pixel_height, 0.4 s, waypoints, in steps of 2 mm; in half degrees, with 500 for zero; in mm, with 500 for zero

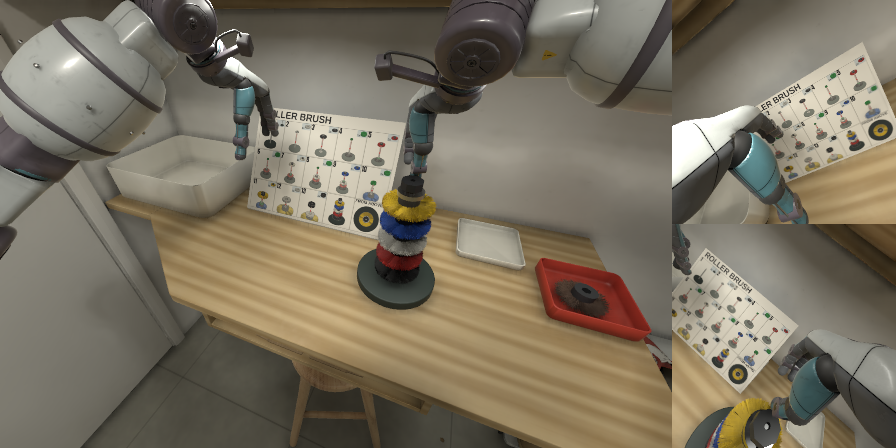R 152 223 479, 2 100 7, 15 -7 99, 40, tips 24 31 153, 34 92 155, 9 92 155. L -174 217 595, 0 100 0, -25 0 -97, 119, tips 22 14 152, 30 -130 154, 6 -130 154. Camera 1255, 0 61 80, 100 0 0

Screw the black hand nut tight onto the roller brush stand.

R421175516500495500507t495493500i500499500m500500500 L256138519500500500500
